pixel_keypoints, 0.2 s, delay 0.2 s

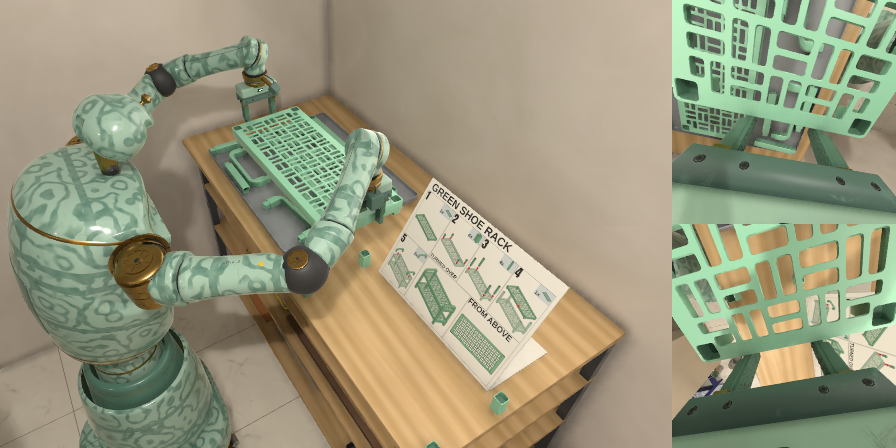R 68 0 1184, 2 74 67, 84 -37 39, 70. L -227 -317 1525, 1 72 69, -84 38 -39, 70. Base. Camera 1825, -1 -73 -68

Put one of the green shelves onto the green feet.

R526433505508504506539483506 L420289495413350495437338493 B500498500
